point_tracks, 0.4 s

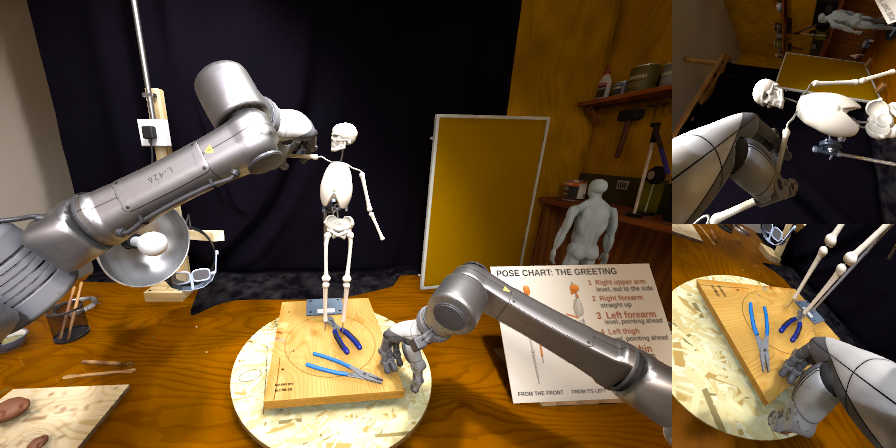R 138 320 571, 4 98 19, -52 -14 84, 51, tips 13 18 134, 24 86 135, 7 84 135, -11 84 131. L -93 -140 596, -20 37 91, -75 54 -39, 28, tips 15 -28 134, 24 -71 135, 6 -74 135, -11 -74 131. Base. Head 0 15. Camera 543, 0 -97 -26
0: (401.0, 322.9, 0.549)
1: (413.5, 385.8, 0.542)
2: (389.2, 365.2, 0.601)
3: (0.013, 0.018, 0.134)
4: (0.024, 0.086, 0.135)
5: (0.007, 0.084, 0.135)
6: (-0.011, 0.084, 0.131)
10: (297.0, 120.6, 0.487)
11: (283.8, 164.2, 0.587)
12: (301.5, 154.5, 0.606)
13: (0.015, -0.028, 0.134)
14: (0.024, -0.071, 0.135)
15: (0.006, -0.074, 0.135)
16: (-0.011, -0.074, 0.131)
base: (0.000, 0.000, 0.000)
head: (-0.001, 0.262)

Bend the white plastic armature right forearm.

0: (400.1, 332.6, 0.559)
1: (416.1, 396.5, 0.543)
2: (391.0, 376.2, 0.606)
4: (0.025, 0.092, 0.137)
5: (0.007, 0.082, 0.137)
10: (300.7, 107.1, 0.441)
11: (284.4, 151.4, 0.545)
12: (304.4, 140.7, 0.562)
14: (0.025, -0.073, 0.135)
16: (-0.011, -0.075, 0.131)
